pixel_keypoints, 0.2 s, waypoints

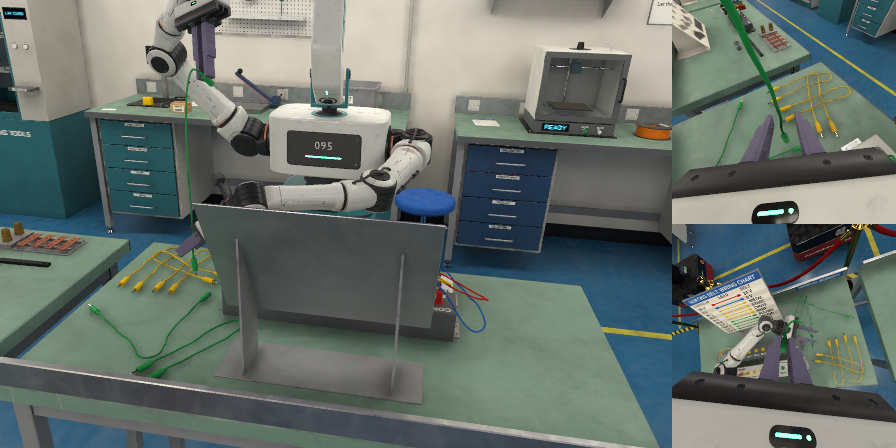R -284 -328 1186, 8 99 -10, -83 13 54, 12. L -352 55 1304, -67 42 62, 52 -33 79, 39. Base. Camera 725, 3 -92 -39

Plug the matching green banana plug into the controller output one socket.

R367197500373272503367277497 L379503497361527497343541497 B500500500
